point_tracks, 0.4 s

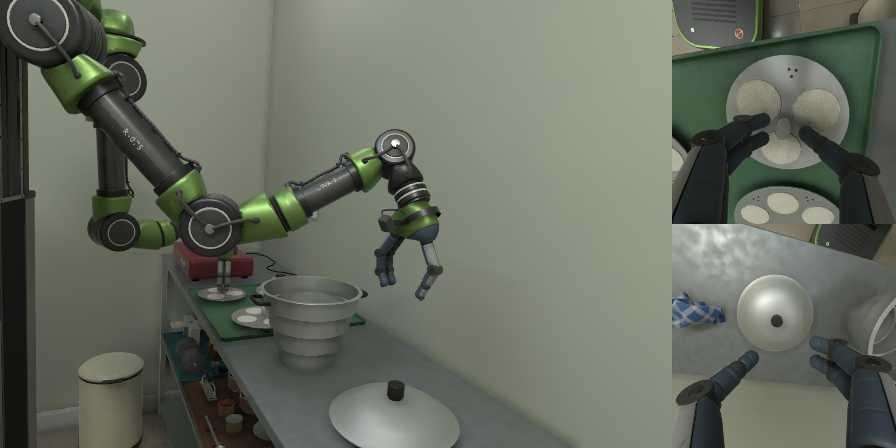R 123 108 802, -14 97 19, -69 -23 69, 55, tips 0 -37 146, 12 36 147, -12 36 147. L -379 204 1486, -5 100 4, -28 -5 96, 31, tips 0 25 145, 12 -23 146, -12 -23 146. Base. Camera 464, 7 -99 -13
0: (414.6, 218.3, 0.779)
1: (420.2, 290.0, 0.776)
2: (387.1, 276.6, 0.827)
3: (0.000, -0.037, 0.146)
4: (0.012, 0.036, 0.147)
5: (-0.012, 0.036, 0.147)
10: (223.4, 248.1, 1.482)
11: (221.6, 282.5, 1.511)
12: (222.2, 285.2, 1.462)
13: (0.000, 0.025, 0.145)
14: (0.012, -0.023, 0.146)
15: (-0.012, -0.023, 0.146)
base: (0.000, 0.000, 0.000)

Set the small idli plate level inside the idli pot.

0: (414.5, 218.5, 0.780)
1: (420.3, 290.2, 0.776)
2: (387.1, 276.8, 0.827)
4: (0.012, 0.036, 0.146)
5: (-0.012, 0.036, 0.146)
10: (223.2, 250.5, 1.482)
11: (221.6, 285.1, 1.505)
12: (221.9, 287.2, 1.469)
13: (0.000, 0.018, 0.145)
14: (0.012, -0.015, 0.146)
15: (-0.012, -0.015, 0.146)
